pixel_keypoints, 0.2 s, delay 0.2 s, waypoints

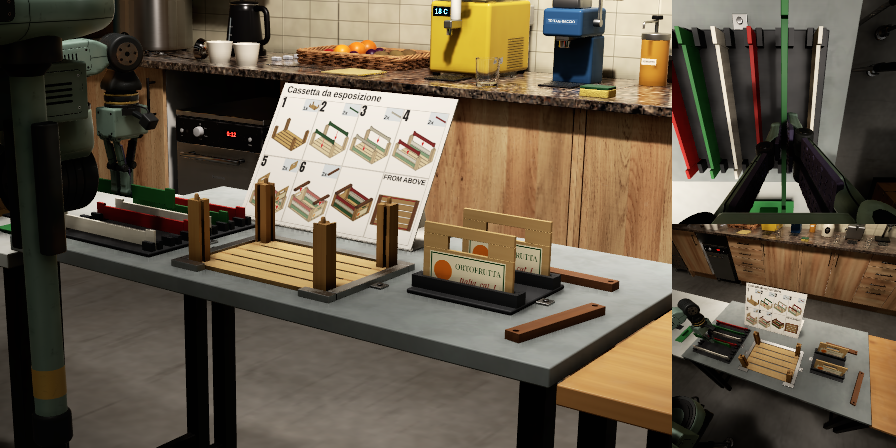R -397 -75 2103, -1 97 24, -61 19 -77, 5. Base. Camera 522, 1 -97 -24

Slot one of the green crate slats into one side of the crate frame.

R316295483321390482314392484 B500500500
